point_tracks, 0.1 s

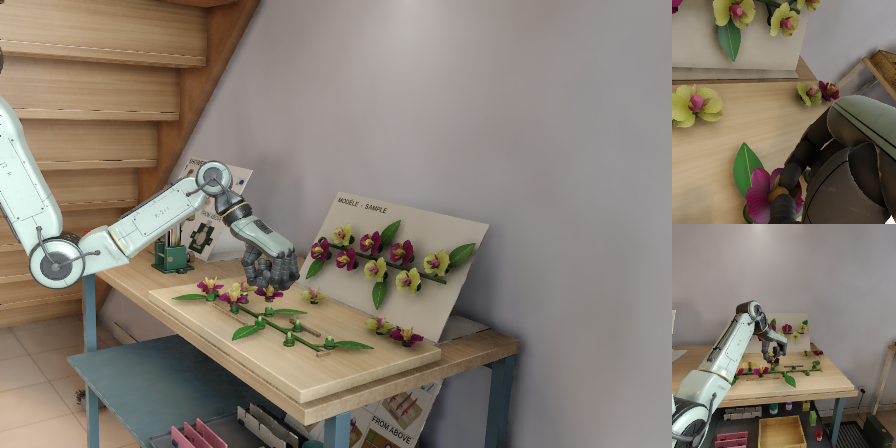R -138 143 1336, -5 98 19, 96 10 -28, 0, tips 22 41 128, 25 67 131, 8 53 79, -13 50 71. Camera 481, 5 -98 -19
0: (271.3, 235.1, 1.312)
1: (265.1, 290.1, 1.338)
2: (274.0, 291.4, 1.333)
3: (0.022, 0.041, 0.128)
4: (0.025, 0.067, 0.131)
5: (0.008, 0.053, 0.079)
6: (-0.013, 0.050, 0.071)

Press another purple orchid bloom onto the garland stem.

0: (270.8, 238.9, 1.314)
1: (264.5, 293.8, 1.340)
2: (273.5, 295.1, 1.334)
3: (0.022, 0.044, 0.127)
4: (0.025, 0.064, 0.130)
6: (-0.013, 0.051, 0.070)
